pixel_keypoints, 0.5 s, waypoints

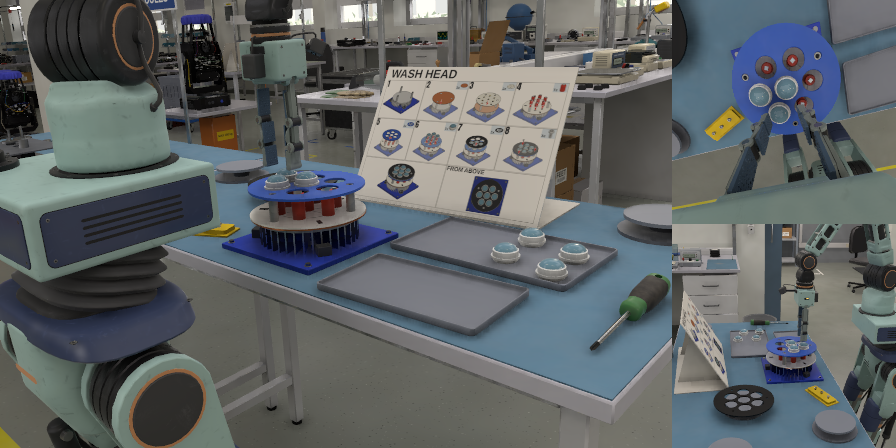R -91 -115 1083, 6 95 30, 71 17 -68, 46. Base. Camera 371, -6 -95 -30

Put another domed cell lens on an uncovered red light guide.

R561271429546386434582393428
